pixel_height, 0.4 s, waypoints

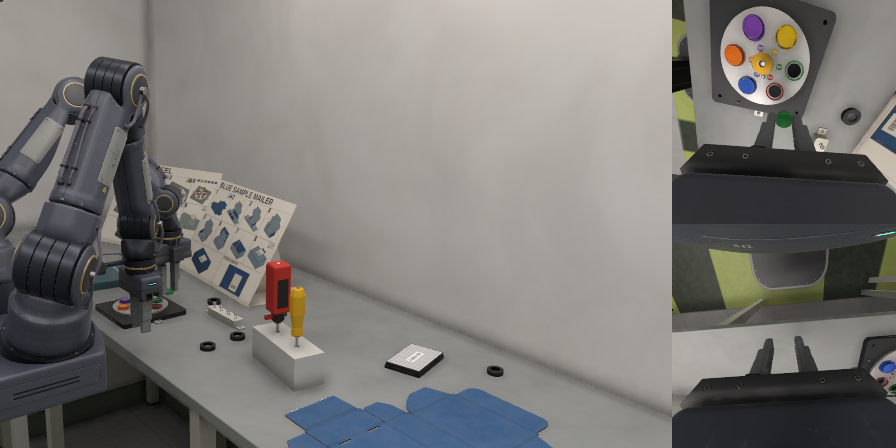R -399 575 1378, 0 100 0, -67 0 74, 30. L -399 576 1626, 0 100 0, 64 0 77, 24. Base. Camera 651, 1 24 97, 100 -4 0

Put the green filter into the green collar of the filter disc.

R140323077500500500500 L156282068500517500494 B500500500
